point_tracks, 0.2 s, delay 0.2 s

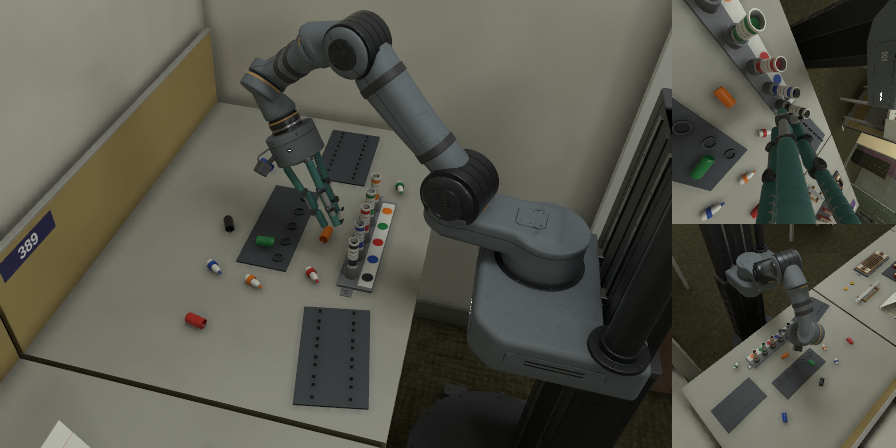R -9 -13 1278, 42 86 30, 90 -33 -29, 25. Base. Camera 1705, 3 -75 -66
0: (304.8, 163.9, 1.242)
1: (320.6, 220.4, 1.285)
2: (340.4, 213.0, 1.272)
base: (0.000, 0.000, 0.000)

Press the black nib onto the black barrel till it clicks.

0: (308.2, 180.9, 1.207)
1: (339.8, 230.8, 1.252)
2: (354.5, 223.8, 1.225)
